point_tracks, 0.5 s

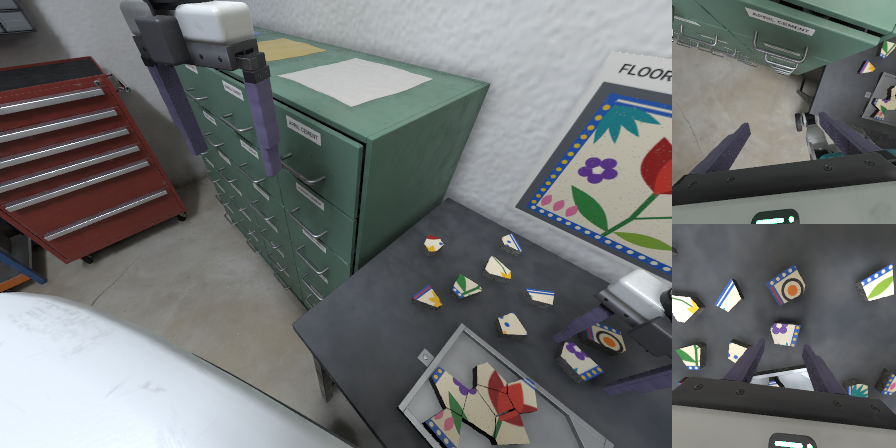R 412 222 401, -1 70 72, 39 66 -64, 70. L -150 -101 358, 0 69 72, 91 30 -29, 128. Base. Camera 500, 0 -69 -72
0: (656.9, 330.7, 0.315)
1: (559.9, 332.6, 0.430)
2: (617.9, 389.1, 0.372)
10: (199.1, 56.3, 0.271)
11: (274.6, 165.2, 0.336)
12: (194.2, 143.2, 0.379)
base: (0.000, 0.000, 0.000)

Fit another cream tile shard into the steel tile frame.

0: (657.2, 325.9, 0.325)
1: (564.3, 327.5, 0.441)
2: (617.9, 383.4, 0.382)
10: (199.0, 56.4, 0.271)
11: (274.5, 165.3, 0.336)
12: (194.1, 143.3, 0.379)
